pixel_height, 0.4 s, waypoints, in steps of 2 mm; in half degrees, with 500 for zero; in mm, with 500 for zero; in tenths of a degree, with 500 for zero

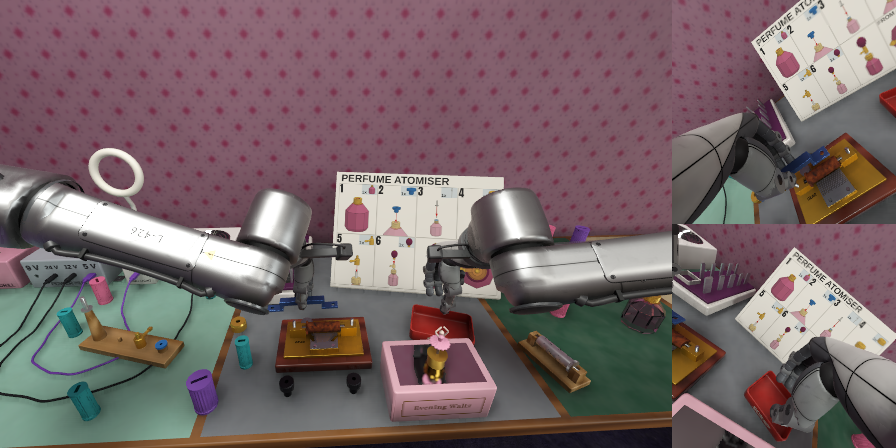R 191 372 442, 0 100 0, -5 0 100, 31, tips 15 27 134, 25 74 136, 7 74 135, -11 43 71. L -63 373 446, 0 100 0, 4 0 -100, 8, tips 16 -37 134, 26 -61 135, 7 -61 136, -11 -45 62. Base. Camera 1299, 0 44 90, 100 0 0

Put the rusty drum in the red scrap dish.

R407297462500500499499t500500500i500500500r500500500 L244300464500499500492t502478492i498511496m498511495r500500500 B500500500
